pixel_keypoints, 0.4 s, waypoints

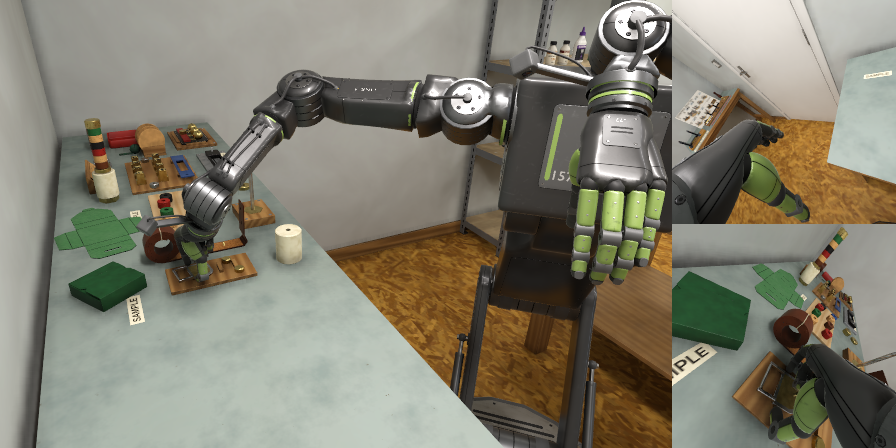R -288 98 971, 0 89 46, -56 -38 74, 36, tips 15 12 112, 15 82 113, 6 44 75, -9 40 66, -21 39 60. L 266 19 523, -1 89 45, 32 -43 85, 96, tips 15 12 123, 21 -106 124, 4 -106 125, -13 -107 122, -28 -104 102. Base. Camera 1400, 1 -89 -45

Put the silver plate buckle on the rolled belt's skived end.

R350497504362581512355569496t501507495i501493495m500500498r500500498l500500498 L770365500735491500747564500 B500500500
